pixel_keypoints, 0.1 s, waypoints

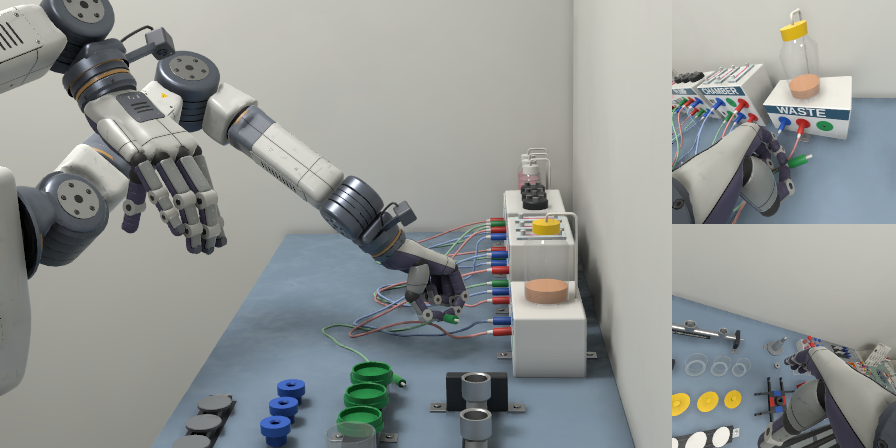R -161 5 1091, 5 97 25, 78 12 -61, 96, tips 15 -12 123, 21 106 124, 4 106 125, -13 107 122, -28 104 102. L 160 146 1649, 22 98 -2, -83 18 -52, 0, tips 18 -37 106, 20 -52 108, 6 -45 65, -10 -42 58, -22 -40 53. Base. Camera 614, -5 -97 -25

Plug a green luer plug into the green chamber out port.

R324324500 L584491502597610502607607502t500496498i500504498m500501500r500500500l500500500 B500500500
